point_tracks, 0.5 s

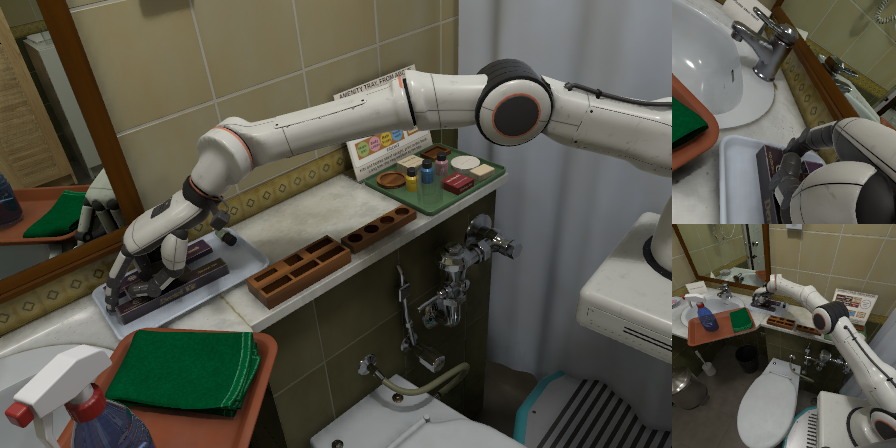R -292 123 913, -1 84 54, -99 5 -10, 0, tips 46 111 134, 41 156 172, 8 57 91, -14 53 83, -31 54 77. Base. Camera 577, -12 -83 -55
0: (154.8, 236.4, 0.848)
1: (173.0, 293.2, 0.914)
2: (161.2, 293.9, 0.912)
3: (0.046, 0.111, 0.134)
4: (0.041, 0.156, 0.172)
5: (0.008, 0.057, 0.091)
6: (-0.014, 0.053, 0.083)
7: (-0.031, 0.054, 0.077)
base: (0.000, 0.000, 0.000)

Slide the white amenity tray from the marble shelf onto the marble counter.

0: (154.7, 236.4, 0.848)
1: (173.0, 293.2, 0.914)
2: (161.2, 293.9, 0.912)
3: (0.047, 0.111, 0.134)
4: (0.041, 0.157, 0.172)
5: (0.007, 0.057, 0.091)
6: (-0.014, 0.053, 0.084)
7: (-0.031, 0.053, 0.077)
